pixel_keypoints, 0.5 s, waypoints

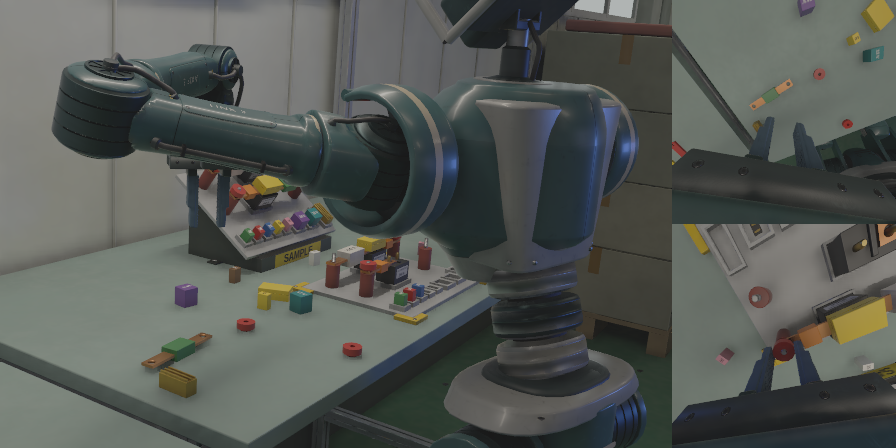R 121 11 1684, -6 97 23, -70 12 -70, 28. L -182 -9 1155, -7 97 23, 95 -1 30, 28. Base. Camera 480, 7 -97 -24

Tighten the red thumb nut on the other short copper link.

R562421499562507489553507510 L374363500 B500500500
